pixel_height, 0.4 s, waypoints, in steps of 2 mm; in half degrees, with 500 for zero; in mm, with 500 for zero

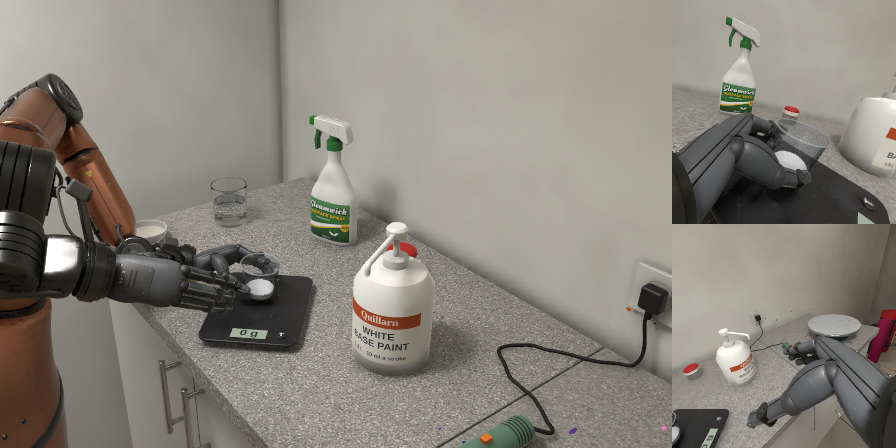R -166 437 713, 34 55 77, 92 -1 -40, 81, tips 13 -11 103, 18 88 105, 3 89 105, -11 90 102. L -134 642 1053, 81 35 -48, -56 19 -81, 57, tips 12 -7 105, 17 -80 107, 3 -75 105, -11 -74 102. Camera 1575, 1 45 89, 100 -1 0

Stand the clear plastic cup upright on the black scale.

R194277569t500499500i500501500m500500500r500499500 L255280463495493495485t500497500i500499499m500500500r500500500
